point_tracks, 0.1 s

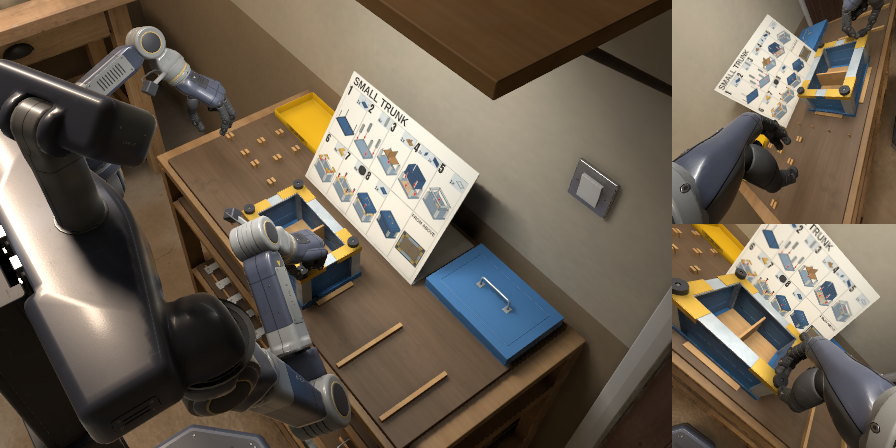R -71 91 1350, 0 65 76, 70 -55 47, 14, tips 7 33 123, 24 60 124, 10 63 126, -10 42 57, -22 41 51. L -283 -222 1511, 0 66 75, -100 -6 5, 34, tips 15 -22 124, 24 -72 126, 6 -71 125, -10 -40 66, -22 -39 60. Base. Camera 1222, 0 -65 -76
0: (297.9, 230.0, 1.259)
1: (294.5, 272.5, 1.342)
2: (306.3, 263.0, 1.358)
3: (0.007, 0.033, 0.123)
4: (0.024, 0.060, 0.124)
5: (0.010, 0.063, 0.126)
6: (-0.010, 0.042, 0.057)
7: (-0.022, 0.041, 0.051)
10: (203.2, 83.2, 1.421)
11: (199.4, 125.4, 1.513)
12: (222.9, 126.7, 1.510)
13: (0.015, -0.022, 0.124)
14: (0.024, -0.072, 0.126)
15: (0.006, -0.071, 0.125)
16: (-0.010, -0.040, 0.066)
17: (-0.022, -0.039, 0.060)
base: (0.000, 0.000, 0.000)

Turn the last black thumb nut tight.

0: (297.1, 229.5, 1.259)
1: (296.1, 270.1, 1.345)
2: (303.2, 264.5, 1.355)
3: (0.029, 0.065, 0.108)
4: (0.022, 0.048, 0.120)
5: (0.005, 0.041, 0.115)
6: (-0.010, 0.044, 0.056)
7: (-0.021, 0.041, 0.051)
10: (202.9, 83.2, 1.421)
11: (199.1, 125.4, 1.513)
12: (222.7, 126.6, 1.510)
13: (0.016, -0.022, 0.124)
14: (0.024, -0.072, 0.125)
17: (-0.021, -0.039, 0.060)
